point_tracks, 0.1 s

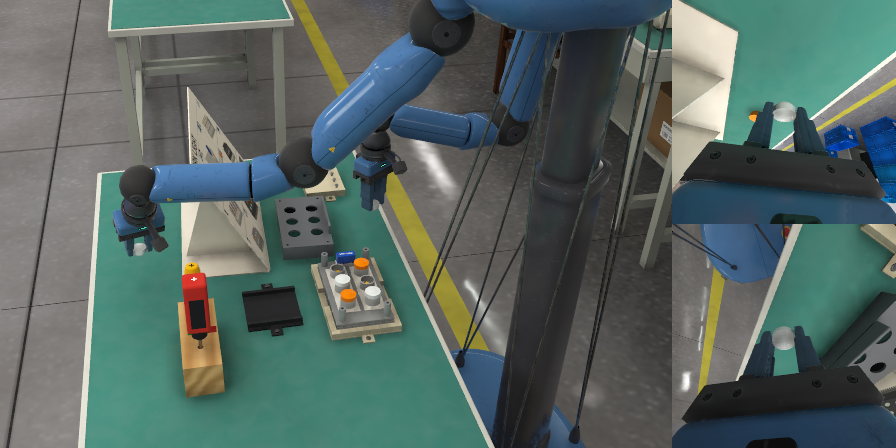R 87 -54 1921, -1 83 56, -68 40 -61, 31. L -423 47 1741, -20 55 81, -89 24 -38, 31. Base. Camera 1089, 1 -83 -56
0: (374.1, 155.5, 1.854)
1: (378.9, 196.0, 1.937)
2: (364.9, 204.2, 1.906)
10: (138.0, 213.8, 1.644)
11: (126.0, 247.8, 1.732)
12: (149.4, 241.9, 1.751)
base: (0.000, 0.000, 0.000)

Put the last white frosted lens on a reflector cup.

0: (384.6, 150.6, 1.831)
1: (387.6, 191.6, 1.914)
2: (376.6, 200.3, 1.881)
10: (142.8, 213.7, 1.614)
11: (131.4, 248.1, 1.703)
12: (153.4, 242.5, 1.721)
base: (0.000, 0.000, -0.001)
